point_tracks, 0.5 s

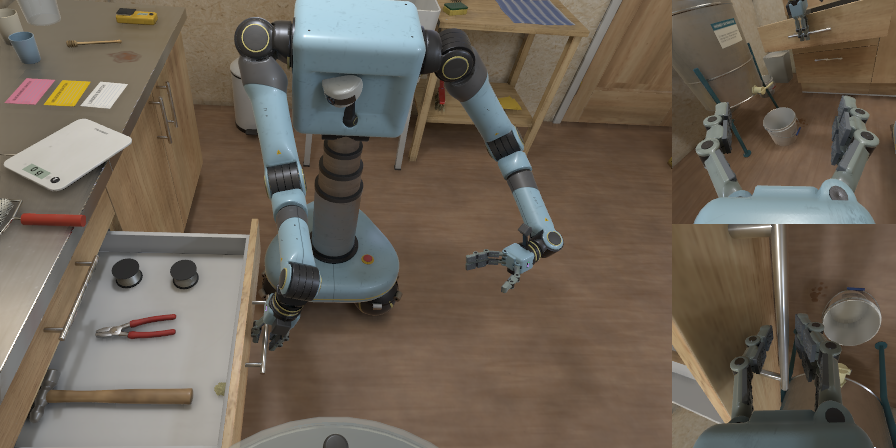R -163 262 1032, -40 65 64, 91 25 32, 27. L 382 135 1172, -87 36 -34, -48 -44 76, 104. Camera 1550, 8 -69 -72
0: (280.9, 310.3, 0.955)
1: (253.6, 336.3, 1.025)
2: (273.5, 339.8, 1.040)
10: (516.4, 257.5, 1.213)
11: (465.7, 263.1, 1.219)
12: (500.7, 288.4, 1.125)

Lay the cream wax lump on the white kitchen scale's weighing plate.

0: (285.0, 302.6, 0.916)
1: (255.4, 331.9, 0.983)
2: (283.0, 333.8, 1.005)
10: (516.4, 257.6, 1.213)
11: (465.7, 263.2, 1.219)
12: (500.6, 288.5, 1.125)
